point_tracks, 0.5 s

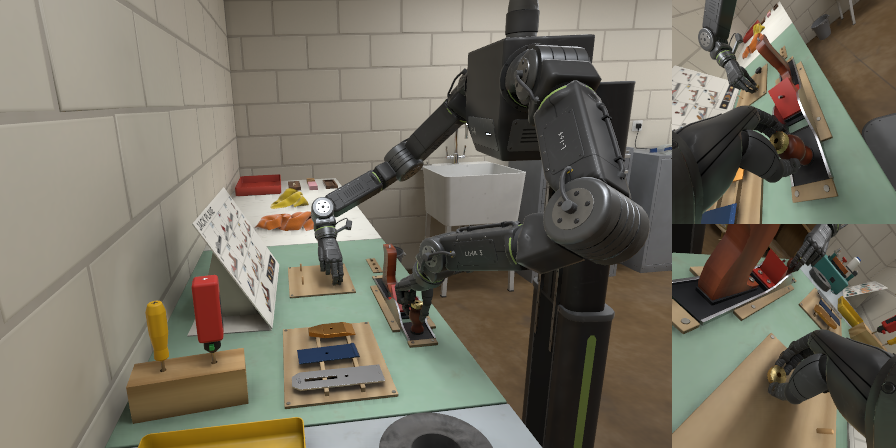R -1 156 1256, 3 96 26, 21 25 -94, 19, tips 13 23 105, 20 55 105, 5 53 105, -9 35 47, -18 35 43. L 177 196 971, 3 96 28, 42 24 -87, 26, tips 14 -23 104, 20 -63 106, 4 -60 105, -8 -36 47, -18 -35 43. Base. Camera 1357, -3 -96 -27
0: (333.3, 237.7, 1.225)
1: (333.3, 275.8, 1.275)
2: (336.2, 280.9, 1.238)
3: (0.013, 0.023, 0.105)
4: (0.020, 0.055, 0.105)
5: (0.005, 0.053, 0.105)
6: (-0.009, 0.035, 0.047)
7: (-0.018, 0.035, 0.043)
10: (417.4, 261.4, 0.938)
11: (422.3, 317.3, 0.951)
12: (410.0, 308.5, 0.991)
13: (0.014, -0.023, 0.104)
14: (0.020, -0.063, 0.106)
15: (0.004, -0.060, 0.105)
16: (-0.008, -0.036, 0.047)
17: (-0.018, -0.035, 0.043)
base: (0.000, 0.000, 0.000)

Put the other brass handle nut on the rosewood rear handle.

0: (335.3, 225.3, 1.211)
1: (335.6, 264.9, 1.255)
2: (337.6, 268.0, 1.232)
3: (0.014, 0.033, 0.102)
4: (0.019, 0.051, 0.104)
5: (0.005, 0.049, 0.103)
10: (417.8, 261.7, 0.940)
11: (420.9, 316.1, 0.959)
12: (412.5, 310.2, 0.987)
13: (0.013, -0.036, 0.100)
14: (0.019, -0.051, 0.103)
15: (0.004, -0.052, 0.103)
16: (-0.009, -0.035, 0.047)
